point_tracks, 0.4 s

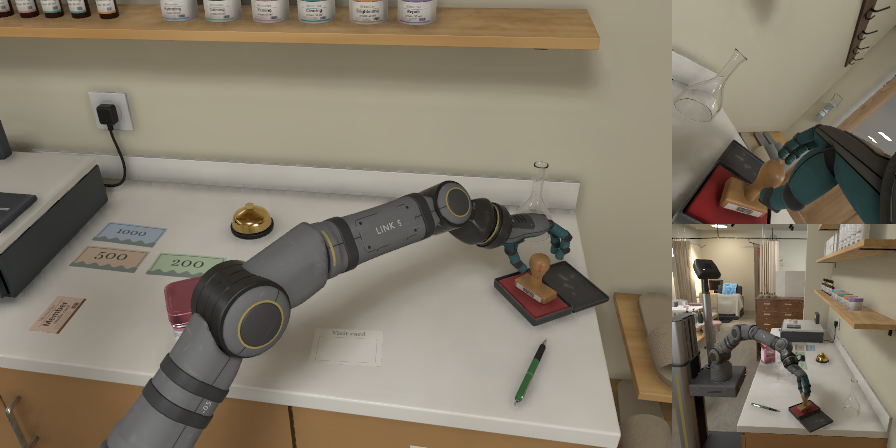R 309 52 970, 40 68 61, 89 -45 -8, 43, tips 13 12 105, 18 67 105, 3 68 105. Camera 674, -4 -84 -55
0: (519.9, 201.8, 0.897)
1: (518.8, 266.2, 0.973)
2: (556.5, 247.8, 0.968)
3: (0.013, 0.012, 0.105)
4: (0.018, 0.067, 0.105)
5: (0.003, 0.068, 0.105)

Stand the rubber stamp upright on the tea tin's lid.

0: (521.3, 206.3, 0.903)
1: (521.9, 269.0, 0.979)
2: (555.8, 252.5, 0.974)
3: (0.013, 0.017, 0.104)
4: (0.018, 0.063, 0.105)
5: (0.003, 0.065, 0.105)
